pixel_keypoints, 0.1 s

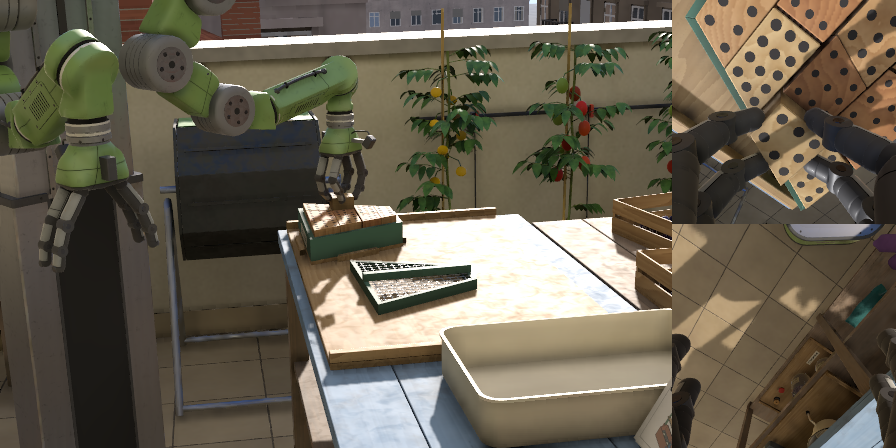R -328 33 1353, 3 96 27, 72 -21 66, 126, tips 18 -74 147, 18 74 147, -18 74 147, -18 -74 147. L 13 -64 2109, 3 97 25, -66 21 -72, 26, tips 19 21 146, 18 -21 145, -18 -17 145, -18 23 146. Base. Camera 613, -3 -96 -27

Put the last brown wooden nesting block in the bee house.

R257408500218552500309517500 L504380501500464504510460499t499487496i501521492m501521491r501476491 B500500500
